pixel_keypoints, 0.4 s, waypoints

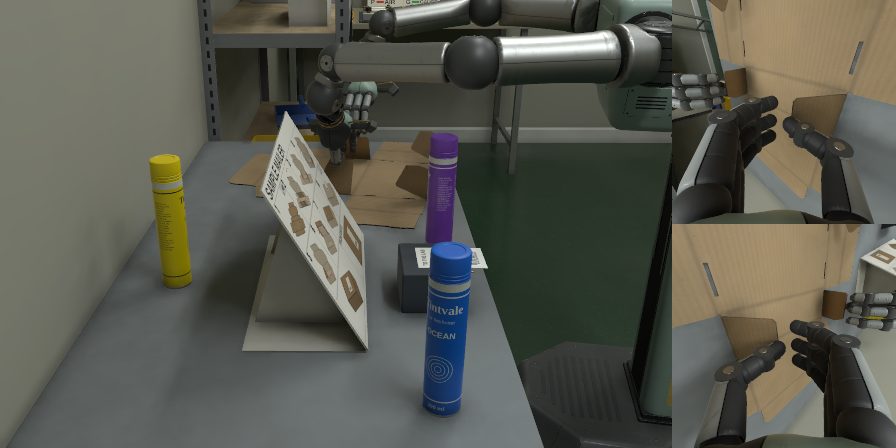R 54 -243 1865, -14 94 -30, -18 -32 -93, 6, tips 0 -7 141, 23 16 147, 0 16 147, -23 16 147. L 14 -167 1689, 16 41 90, -16 91 -38, 6, tips 0 8 141, 23 -16 147, 0 -16 147, -23 -16 147. Base. Camera 624, -1 -91 -40

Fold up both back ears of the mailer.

R524328501519391496516379490t500487505i500500500m500500500r500500500 L498379524507420525509397525t500512505i500500500m500500500r500500500 B500500500
